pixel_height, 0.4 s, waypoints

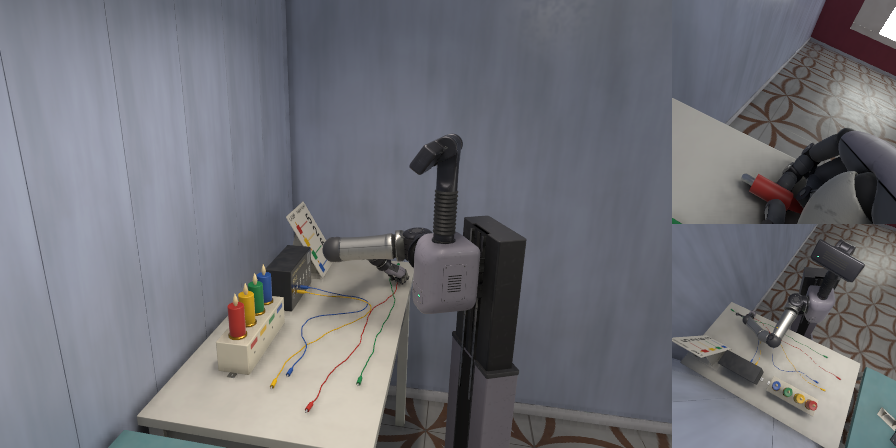R 256 881 1919, 14 89 43, 95 0 -33, 1, tips 14 28 89, 16 47 91, 5 36 59, -9 34 53. Base. Camera 881, 0 31 95, 100 1 0

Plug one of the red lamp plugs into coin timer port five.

R388271046496468506499t501507498i501493498m500500496r500500498 B500500500
